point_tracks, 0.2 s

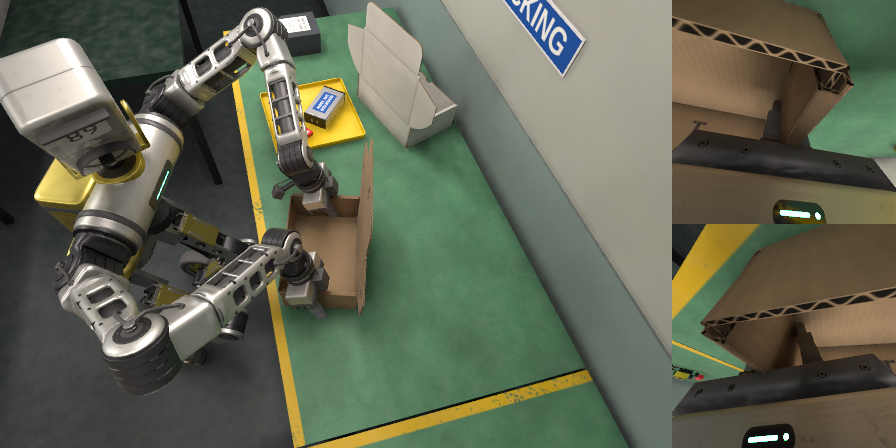R -29 178 887, 34 66 67, 14 -74 66, 33. L -7 -35 1011, 37 49 79, 5 -86 51, 9. Base. Camera 881, 1 -50 -86
0: (299.9, 272.3, 0.807)
1: (319.5, 315.1, 0.869)
2: (323.5, 293.9, 0.904)
10: (312.2, 181.4, 0.916)
11: (332.4, 204.0, 1.018)
12: (331.7, 213.7, 1.003)
base: (0.000, 0.000, 0.000)

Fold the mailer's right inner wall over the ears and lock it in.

0: (298.8, 277.8, 0.796)
1: (321.2, 312.6, 0.872)
2: (323.4, 296.4, 0.895)
10: (312.4, 183.6, 0.921)
11: (332.3, 206.2, 1.023)
12: (331.7, 215.2, 1.009)
